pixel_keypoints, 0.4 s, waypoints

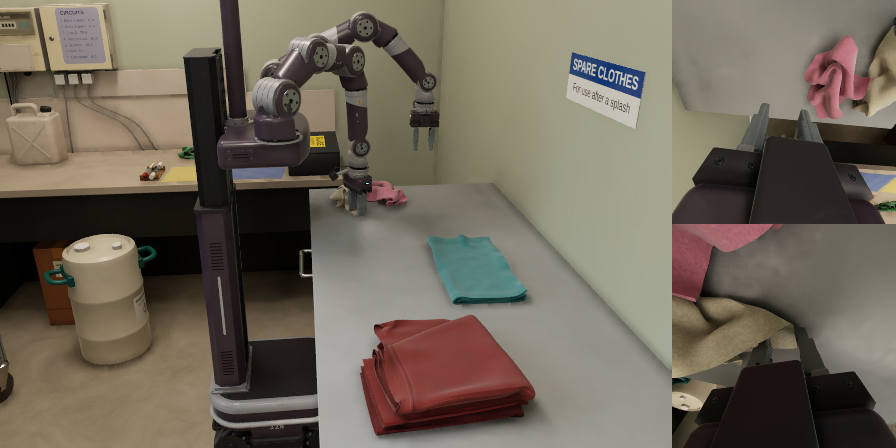R 70 -48 1990, -1 91 41, 54 35 -76, 39. L 301 -268 2062, 1 93 38, -100 0 2, 42. Base. Camera 1534, -2 -92 -38

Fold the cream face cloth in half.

R520427503515474500523481506 L587332500 B500500500
